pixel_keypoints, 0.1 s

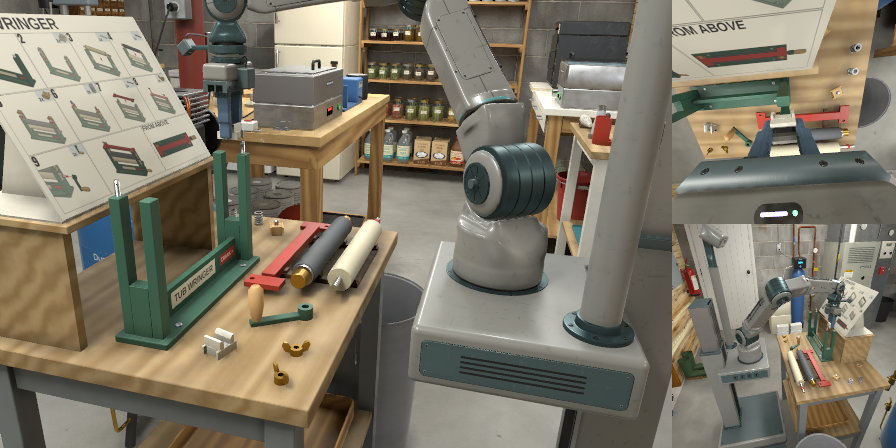R -196 -176 1041, -2 94 34, 27 -32 91, 32. Base. Camera 461, 2 -94 -34

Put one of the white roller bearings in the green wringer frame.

R392268505390369508400363503
